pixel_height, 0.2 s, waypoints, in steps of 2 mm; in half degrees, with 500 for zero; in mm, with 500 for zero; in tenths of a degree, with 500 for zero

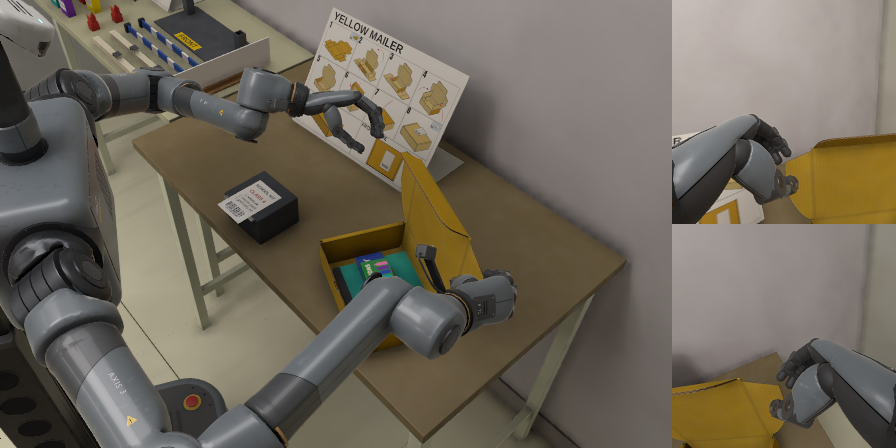R 219 780 629, -1 65 76, 100 -2 2, 27, tips 17 25 124, 25 69 125, 6 68 125, -15 69 121. L 59 750 948, 60 70 -39, -78 41 -47, 27, tips 17 -25 124, 26 -69 124, 6 -68 124, -15 -69 121. Base. Camera 1833, 0 72 69, 100 0 0

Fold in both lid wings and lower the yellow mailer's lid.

R475280526500500500501t500499500i500500500m500500500r500500500 L376138537485501511499t500500500i500500500m500500500r500500500 B500500500
